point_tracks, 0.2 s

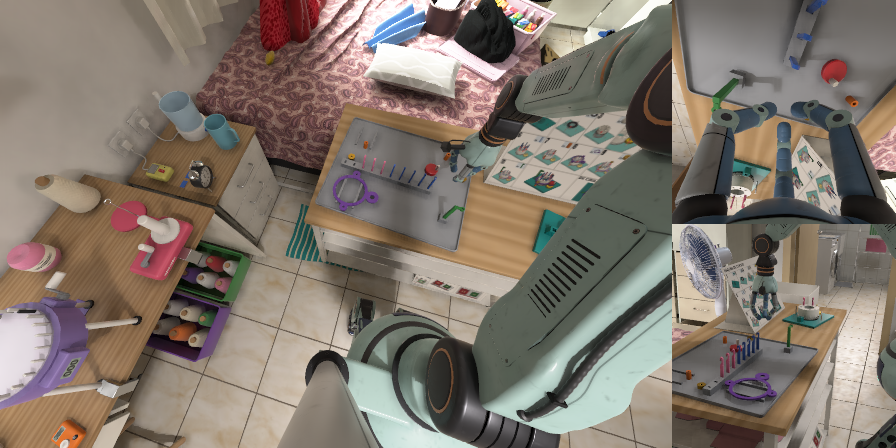R 366 -151 665, 2 35 94, 52 -80 29, 20, tips 0 -18 146, 15 9 146, -15 9 146. Base. Camera 704, 0 -36 -93
0: (482.4, 144.9, 0.553)
1: (455.7, 177.2, 0.659)
2: (460.6, 167.4, 0.671)
3: (0.000, -0.018, 0.146)
4: (0.015, 0.009, 0.146)
5: (-0.015, 0.009, 0.146)
base: (0.000, 0.000, 0.000)

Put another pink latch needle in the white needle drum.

0: (456.0, 137.6, 0.562)
1: (433.8, 170.7, 0.669)
2: (438.4, 161.0, 0.680)
